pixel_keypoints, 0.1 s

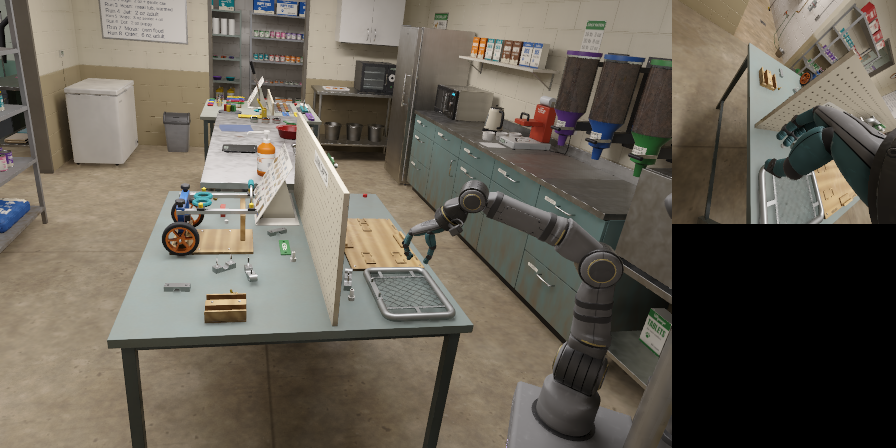R 210 86 1235, -8 92 39, -87 -25 42, 31, tips 12 17 104, 18 61 105, 3 61 105. Base. Camera 831, 8 -92 -38

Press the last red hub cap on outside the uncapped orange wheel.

R587483501591552499570543502t500500500m500500500 B463467503
